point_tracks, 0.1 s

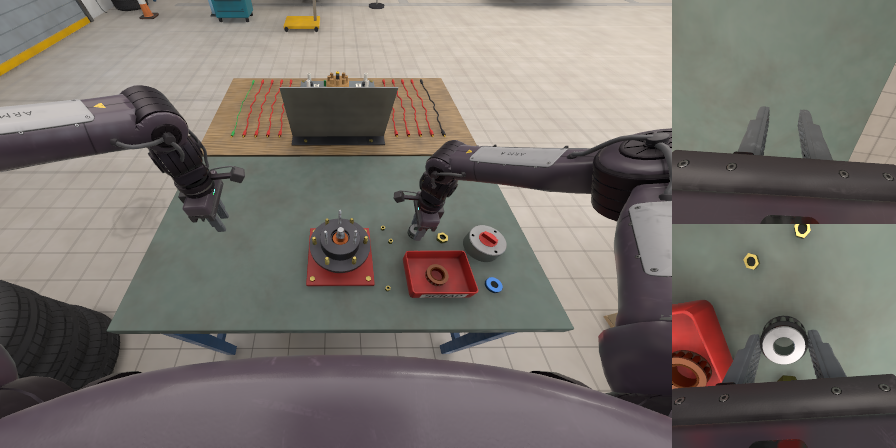R 258 17 765, 0 57 82, 6 -82 57, 49. L -287 -8 603, 0 57 82, 9 82 -57, 30. Base. Head 0 55. Camera 684, 0 -57 -82
0: (427.5, 204.6, 0.666)
1: (417.2, 237.7, 0.745)
2: (414.3, 219.7, 0.784)
10: (198.6, 186.9, 0.504)
11: (219.0, 228.2, 0.589)
12: (222.6, 212.0, 0.617)
base: (0.000, 0.000, 0.000)
head: (-0.001, 0.961)

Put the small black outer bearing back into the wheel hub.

0: (425.0, 197.5, 0.634)
1: (415.0, 231.5, 0.716)
2: (411.1, 215.7, 0.749)
10: (198.4, 187.0, 0.504)
11: (218.9, 228.3, 0.588)
12: (222.5, 212.1, 0.617)
head: (0.001, 0.962)
